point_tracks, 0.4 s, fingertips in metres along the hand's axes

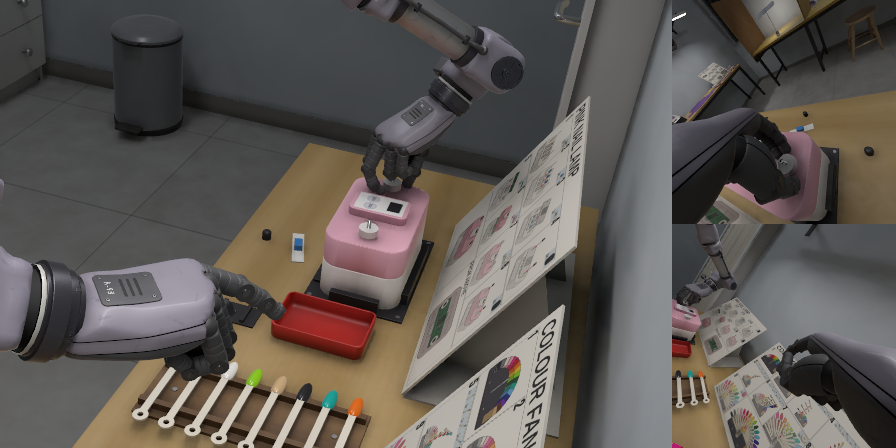R -96 107 693, 35 66 66, 83 -54 11, 0, tips 32 78 95, 26 110 122, 5 41 64, -11 37 59, -27 36 54. L 84 -62 1330, -10 84 53, 92 -13 38, 34, tips 15 -23 125, 23 -71 125, 5 -71 125, -11 -40 66, -27 -38 60. Base. Camera 759, 10 -84 -53
0: (132.1, 263.0, 0.614)
1: (198.8, 369.5, 0.692)
2: (220.9, 354.9, 0.694)
3 thumb: (0.032, 0.078, 0.095)
4 index: (0.026, 0.110, 0.122)
5 middle: (0.005, 0.041, 0.064)
6 ring: (-0.011, 0.037, 0.059)
7 little: (-0.027, 0.036, 0.054)
10: (403.4, 106.6, 1.266)
11: (408.2, 178.6, 1.340)
12: (375.8, 182.8, 1.320)
13 thumb: (0.015, -0.023, 0.125)
14 index: (0.023, -0.071, 0.125)
15 middle: (0.005, -0.071, 0.125)
16 ring: (-0.011, -0.040, 0.066)
17 little: (-0.027, -0.038, 0.060)
base: (0.000, 0.000, 0.000)

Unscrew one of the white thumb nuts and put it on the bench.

0: (132.2, 263.0, 0.614)
1: (198.9, 369.4, 0.692)
2: (221.0, 354.8, 0.694)
3 thumb: (0.032, 0.079, 0.095)
4 index: (0.027, 0.110, 0.122)
6 ring: (-0.011, 0.037, 0.058)
10: (403.4, 106.6, 1.266)
11: (404.8, 178.8, 1.338)
12: (379.0, 182.3, 1.322)
13 thumb: (0.015, -0.028, 0.125)
14 index: (0.023, -0.066, 0.125)
15 middle: (0.005, -0.064, 0.126)
17 little: (-0.027, -0.038, 0.059)
